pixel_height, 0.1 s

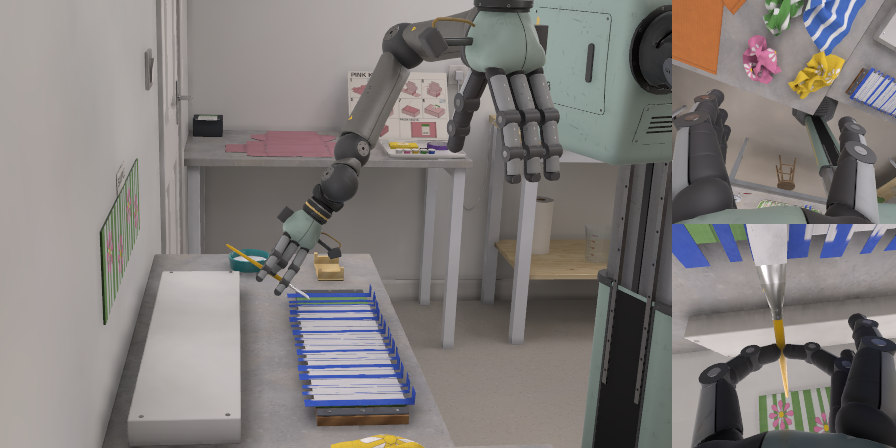R -121 620 1808, -61 78 -15, 15 -7 -99, 2, tips 0 -13 129, 23 78 145, 0 7 130, -23 77 145. L 171 192 972, 0 100 0, -40 0 92, 126, tips 0 76 145, 23 -74 147, 0 -74 147, -23 -74 147. Base. Camera 720, 1 27 96, 100 -3 0

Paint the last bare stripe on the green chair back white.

R292270099500500500498t500509494i500501500m500487491 L492150528 B500500500
